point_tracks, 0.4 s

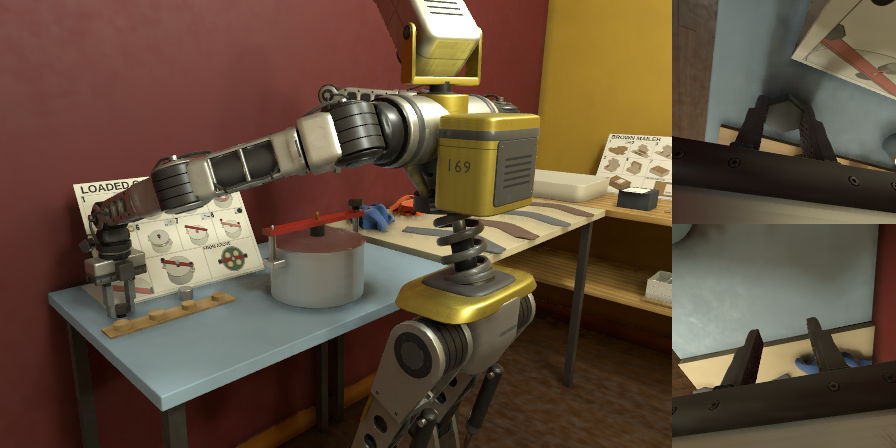R -16 -166 1523, 0 97 25, -69 -18 70, 48. L -466 184 1115, 0 97 25, 64 -19 74, 33. Base. Camera 469, 0 -97 -24
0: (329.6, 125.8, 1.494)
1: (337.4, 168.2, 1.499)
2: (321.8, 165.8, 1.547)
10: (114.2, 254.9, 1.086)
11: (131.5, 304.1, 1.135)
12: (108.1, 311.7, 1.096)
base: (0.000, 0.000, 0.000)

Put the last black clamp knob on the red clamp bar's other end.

10: (132.7, 241.3, 1.086)
11: (146.0, 291.4, 1.133)
12: (129.5, 297.9, 1.097)
